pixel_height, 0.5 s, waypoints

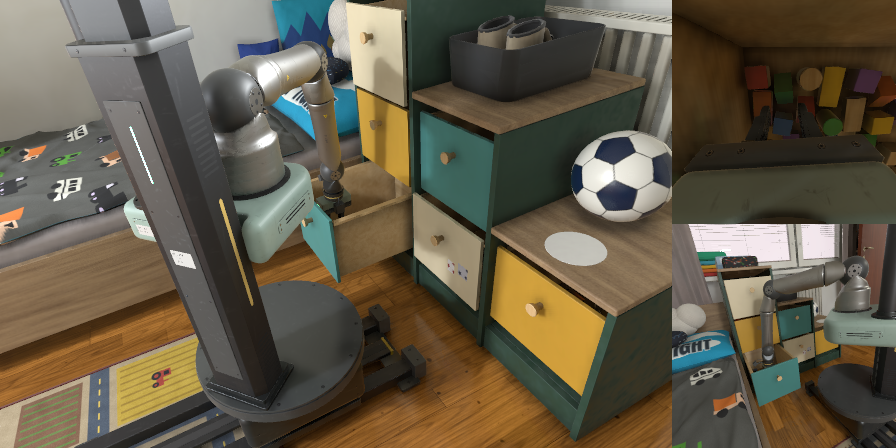R -103 836 1262, -8 99 12, 86 1 51, 39. Base. Camera 913, -7 55 83, 99 12 0

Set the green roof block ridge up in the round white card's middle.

R333232033503499502500 B500500500
